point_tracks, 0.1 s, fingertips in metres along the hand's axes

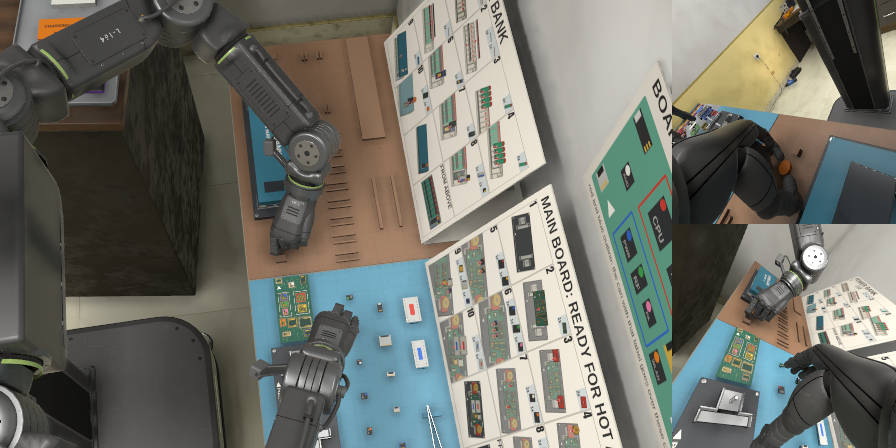R -19 185 1238, -1 39 92, 28 -88 38, 81, tips 13 -10 103, 18 89 104, 3 90 105, -10 90 102, -24 88 86. L -85 24 1399, -2 40 92, 38 -85 37, 12, tips 15 -22 90, 14 -56 91, 5 -37 56, -8 -34 50, -18 -34 45. Base. Camera 2140, 1 -40 -92
0: (322.1, 321.8, 1.128)
1: (312.9, 375.6, 1.219)
2: (331.5, 313.6, 1.257)
3 thumb: (0.013, -0.010, 0.103)
4 index: (0.018, 0.089, 0.104)
5 middle: (0.003, 0.090, 0.105)
6 ring: (-0.010, 0.090, 0.102)
7 little: (-0.024, 0.088, 0.086)
10: (282.7, 208.4, 1.289)
11: (289.2, 229.2, 1.405)
12: (281.7, 245.1, 1.393)
13 thumb: (0.015, -0.022, 0.090)
14 index: (0.014, -0.056, 0.091)
15 middle: (0.005, -0.037, 0.056)
16 ring: (-0.008, -0.034, 0.050)
17 little: (-0.018, -0.034, 0.045)
base: (0.000, 0.000, 0.000)

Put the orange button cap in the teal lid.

0: (322.2, 322.1, 1.127)
1: (312.9, 375.7, 1.218)
2: (331.5, 313.7, 1.257)
6 ring: (-0.011, 0.090, 0.102)
10: (281.9, 202.3, 1.267)
11: (288.7, 223.9, 1.383)
12: (280.9, 240.2, 1.371)
13 thumb: (0.015, -0.023, 0.090)
14 index: (0.014, -0.057, 0.091)
15 middle: (0.005, -0.037, 0.057)
16 ring: (-0.008, -0.034, 0.051)
17 little: (-0.018, -0.034, 0.046)
